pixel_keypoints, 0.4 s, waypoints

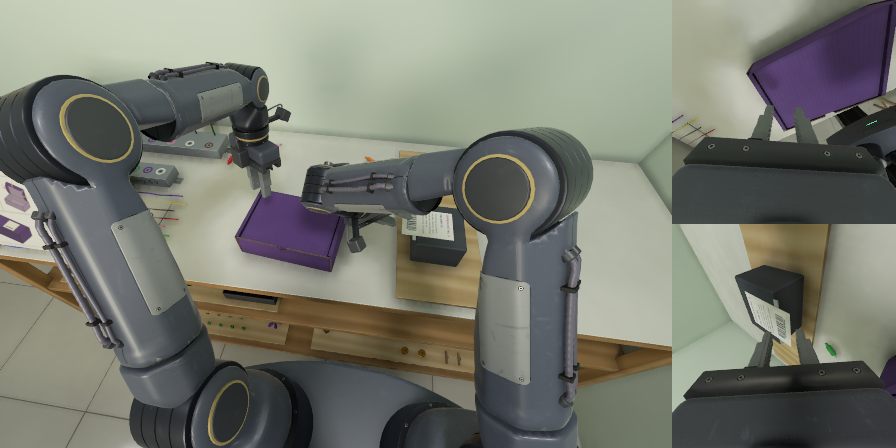R 139 -13 675, 72 21 66, -68 34 64, 33. L -171 -83 691, -4 72 69, 73 50 -48, 30. Base. Camera 1403, 0 -60 -80

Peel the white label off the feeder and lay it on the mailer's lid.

R533472525577486523558498522 B500500500
